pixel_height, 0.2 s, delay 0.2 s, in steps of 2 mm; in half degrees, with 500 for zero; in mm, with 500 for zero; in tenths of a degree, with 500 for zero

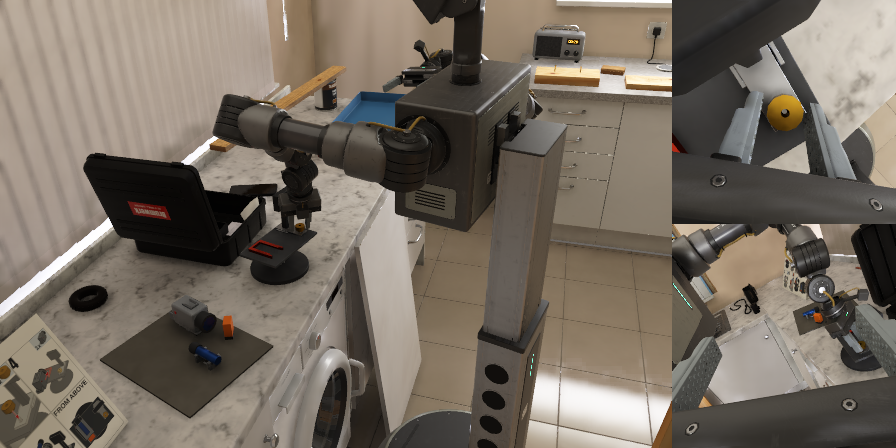R 164 571 1707, -64 7 -76, -75 17 64, 110. L -146 898 1521, -9 94 34, 97 1 25, 35. Base. Camera 1927, -2 51 86, 100 5 0

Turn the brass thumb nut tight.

R403087678 L299224515499429500507 B500500500
